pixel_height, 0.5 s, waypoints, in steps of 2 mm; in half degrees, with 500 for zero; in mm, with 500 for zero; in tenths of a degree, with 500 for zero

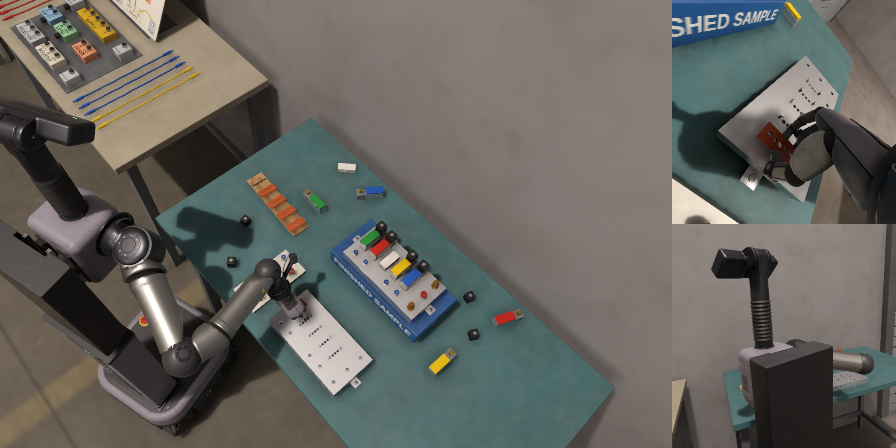R -64 1432 566, -3 98 21, 66 18 -73, 12, tips 15 22 91, 14 55 92, 5 37 53, -8 36 47. Base. Camera 2323, 3 86 51, 100 -4 0

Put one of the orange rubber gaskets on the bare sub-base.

R295309443502500501488t500504497i501495498m500500500r500500500 B500500500
